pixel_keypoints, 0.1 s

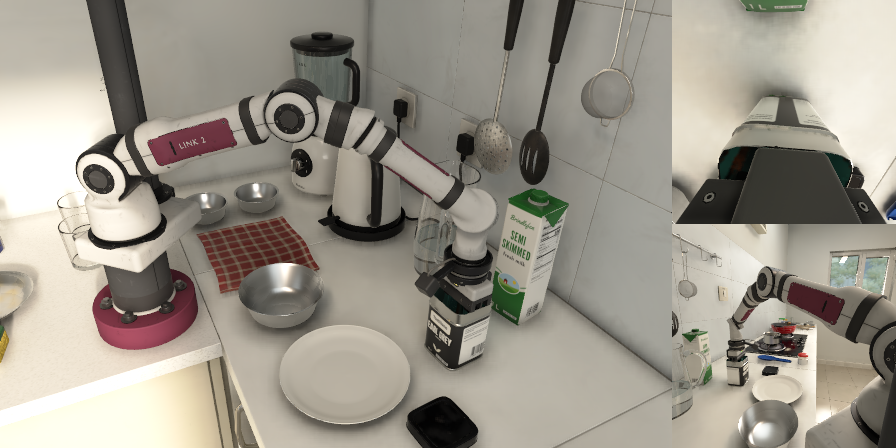R 192 191 850, 0 86 51, 50 44 -74, 28. Camera 618, 0 -86 -51

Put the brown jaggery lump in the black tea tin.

R626584498
